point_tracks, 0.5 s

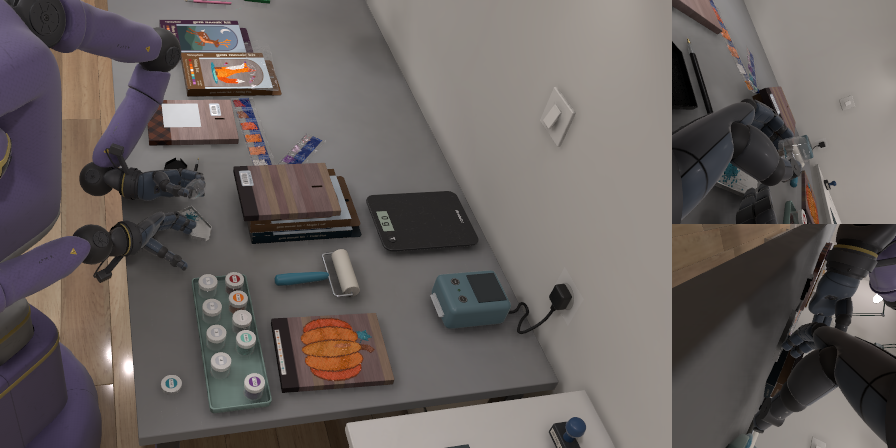R -297 42 1504, 84 37 40, -2 -72 70, 83, tips 17 -11 104, 26 92 106, 7 92 106. L -289 -69 1533, 77 35 -54, -63 23 -74, 26, tips 17 -18 106, 26 -59 107, 7 -59 107. Camera 1144, 15 -70 -69
0: (126.2, 221.3, 1.456)
1: (180.7, 263.8, 1.468)
2: (186.9, 225.4, 1.540)
3: (0.017, -0.011, 0.104)
4: (0.026, 0.092, 0.106)
5: (0.007, 0.092, 0.106)
10: (152.8, 170.0, 1.598)
11: (182.1, 191.1, 1.516)
12: (199.6, 186.6, 1.550)
13: (0.017, -0.018, 0.106)
14: (0.026, -0.059, 0.107)
15: (0.007, -0.059, 0.107)

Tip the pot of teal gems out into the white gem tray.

0: (126.2, 221.5, 1.456)
1: (180.6, 263.9, 1.469)
2: (186.9, 225.7, 1.541)
4: (0.026, 0.092, 0.107)
5: (0.007, 0.092, 0.107)
10: (137.4, 173.7, 1.568)
11: (183.1, 190.2, 1.517)
12: (191.4, 182.0, 1.540)
13: (0.018, -0.026, 0.105)
14: (0.026, -0.054, 0.105)
15: (0.007, -0.057, 0.106)
